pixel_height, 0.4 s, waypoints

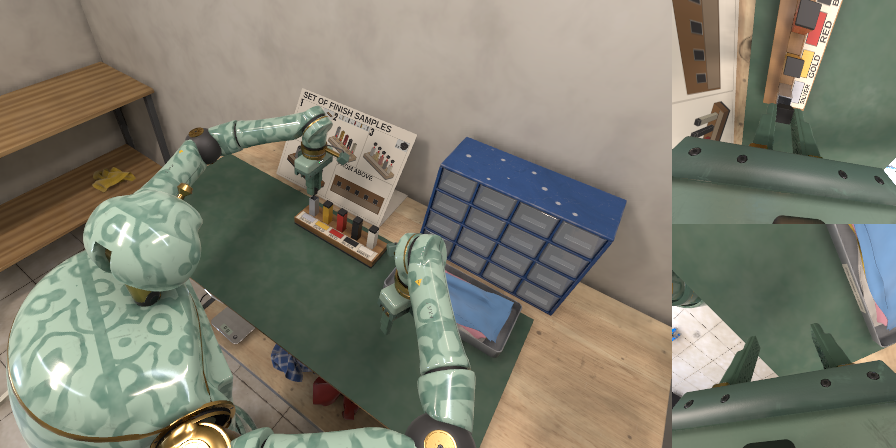R 168 723 425, -1 100 0, 85 1 53, 66. L -29 745 859, 0 100 0, -59 0 -81, 20. Base. Camera 884, 3 72 69, 100 -5 0

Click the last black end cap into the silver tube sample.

R399319162 L313188134500500500491 B500500500
